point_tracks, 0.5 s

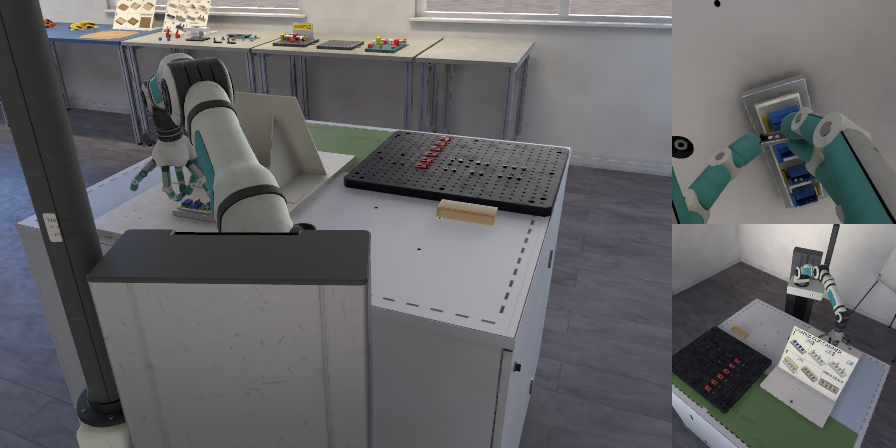R -375 -81 1442, 5 82 58, 100 -3 -4, 148, tips 0 -118 127, 10 -3 147, 6 8 147, -69 95 129, -22 -9 145. Base. Camera 624, -4 -89 -45
0: (172.3, 146.6, 1.373)
1: (148.8, 191.2, 1.445)
2: (216.2, 188.8, 1.439)
3: (0.000, -0.118, 0.127)
4: (0.010, -0.003, 0.147)
5: (0.006, 0.008, 0.147)
6: (-0.069, 0.095, 0.129)
7: (-0.022, -0.009, 0.145)
base: (0.000, 0.000, 0.000)

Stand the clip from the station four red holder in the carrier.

0: (174.5, 150.4, 1.379)
1: (151.6, 194.4, 1.453)
2: (217.9, 192.0, 1.447)
4: (0.008, -0.002, 0.146)
5: (0.005, 0.005, 0.145)
7: (-0.019, -0.008, 0.144)
